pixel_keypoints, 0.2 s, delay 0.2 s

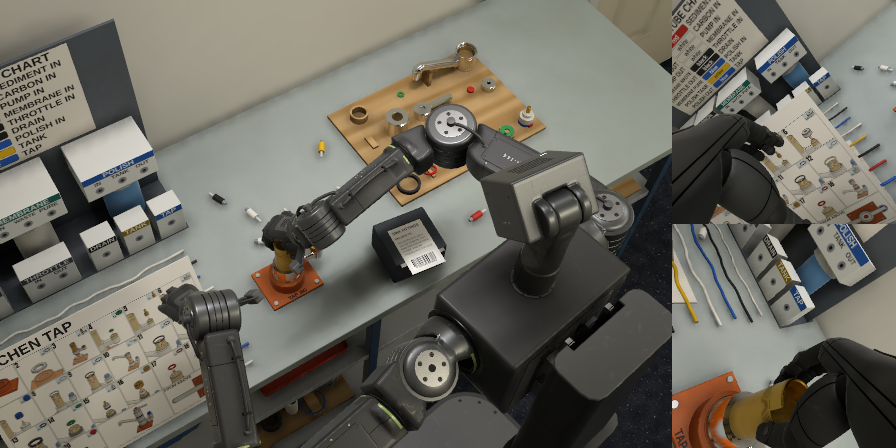R -104 50 1724, 7 47 88, -84 -45 30, 33, tips 14 16 104, 19 61 105, 3 63 105, -11 55 102, -23 58 92. L -232 159 1447, 0 55 83, 65 64 -42, 81, tips 13 10 103, 18 -89 104, 3 -90 105, -11 -90 102, -24 -88 86. Base. Camera 1597, 1 -55 -83

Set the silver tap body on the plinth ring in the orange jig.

R440495502456544503439530501t500499500i500501500m500501500r500501500l500501500 L350587500 B500500500
